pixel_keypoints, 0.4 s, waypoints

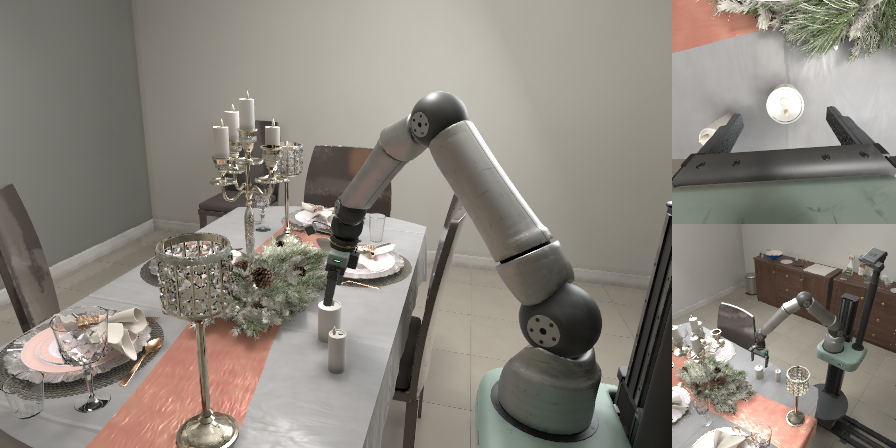R -7 168 1222, -19 92 34, 20 -30 93, 110. Base. Camera 680, 2 -95 -31

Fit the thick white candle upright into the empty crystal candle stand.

R503546507490624515499595501 B500500500
